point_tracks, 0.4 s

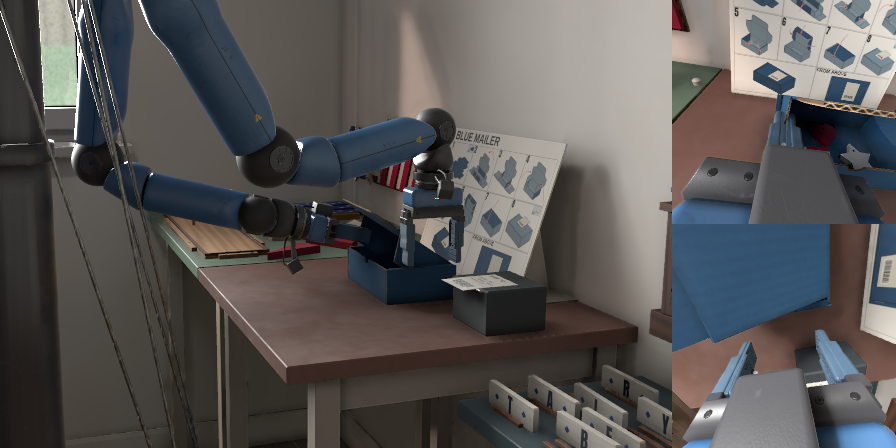R 169 58 1559, 0 98 17, 95 -6 31, 80. L 55 21 1774, 93 17 33, 30 19 -94, 2. Base. Camera 427, 0 -98 -18
0: (432.0, 188.2, 1.538)
1: (404.8, 257.5, 1.543)
2: (456.5, 253.7, 1.574)
10: (306.3, 223.2, 1.735)
11: (364.1, 234.7, 1.764)
12: (360.6, 232.5, 1.785)
base: (0.000, 0.000, 0.000)

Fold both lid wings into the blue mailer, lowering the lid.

0: (423.4, 191.5, 1.571)
1: (397.6, 259.8, 1.571)
2: (448.6, 256.2, 1.602)
10: (306.2, 223.1, 1.735)
11: (363.9, 234.5, 1.765)
12: (360.6, 232.5, 1.784)
